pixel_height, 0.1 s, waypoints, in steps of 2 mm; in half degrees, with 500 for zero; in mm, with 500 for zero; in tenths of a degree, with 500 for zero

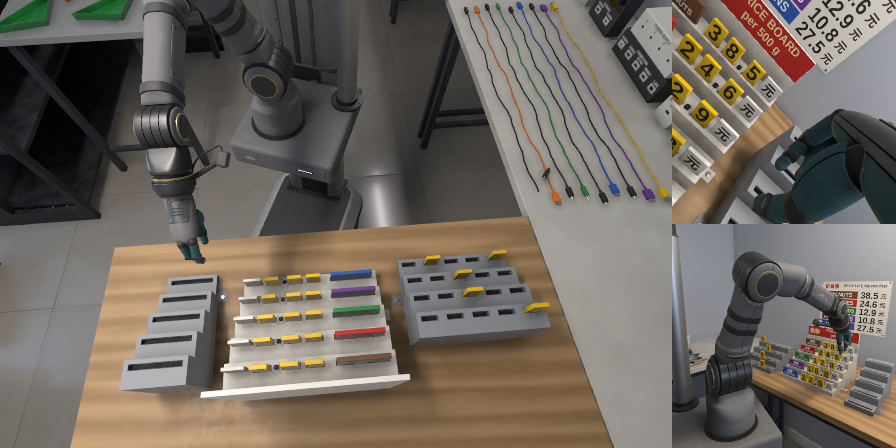R -246 588 253, 1 99 -11, 7 -11 -99, 15, tips 12 20 105, 13 59 105, 6 36 62. Base. Camera 1625, -1 89 46, 100 1 0

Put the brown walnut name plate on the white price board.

R170228513502501500500t500500500i500500500m500500500 B501499500
